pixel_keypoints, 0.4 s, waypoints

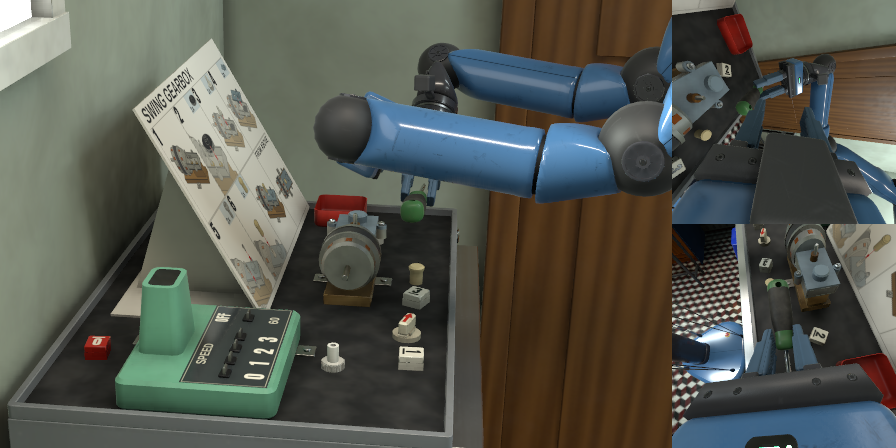R 119 -45 1608, -20 87 -45, -98 -16 12, 26. L 69 -109 1456, 25 -2 97, 42 -90 -12, 52. Base. Camera 596, 2 -94 -35

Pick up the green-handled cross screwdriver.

R607304491579388484566380483 L532370505564341505541416505 B500500500
